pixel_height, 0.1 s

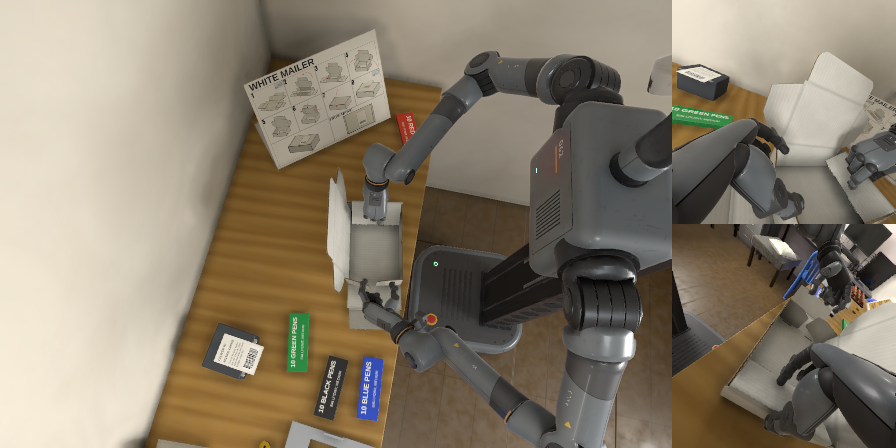R 116 1242 474, 2 98 22, -11 22 -97, 26, tips 18 14 124, 26 69 124, 6 45 64, -14 43 57. L 107 1197 240, 7 49 87, 100 -8 -4, 37, tips 17 -10 124, 27 -83 125, 6 -44 74, -13 -40 67. Base. Camera 1309, -1 94 33, 100 1 0

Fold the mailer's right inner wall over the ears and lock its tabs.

R376211061504498500485t503543485i497467486m500500500r500500500 L376284103515498496503t500503500i500498500m500500501r500500500 B500500500
